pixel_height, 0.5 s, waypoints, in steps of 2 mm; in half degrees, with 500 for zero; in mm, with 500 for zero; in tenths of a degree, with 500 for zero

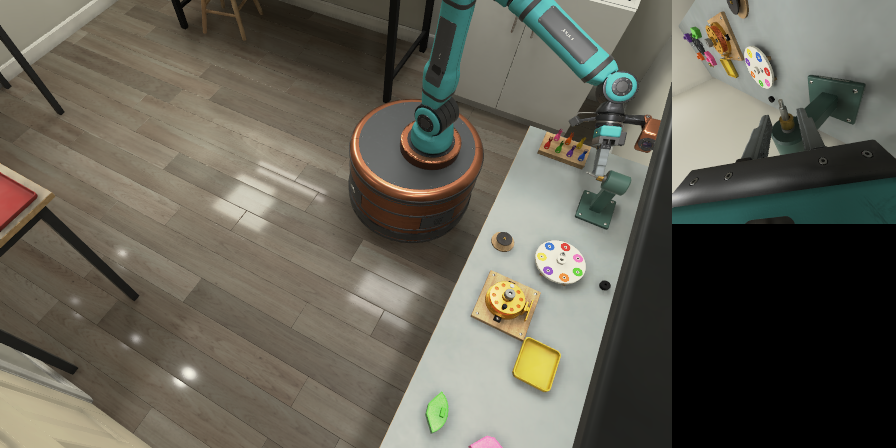R 695 1008 776, -14 65 -75, 33 74 58, 36. Base. Camera 1952, -3 85 52, 100 3 0

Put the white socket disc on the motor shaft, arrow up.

R593163500512516490506 B500500500
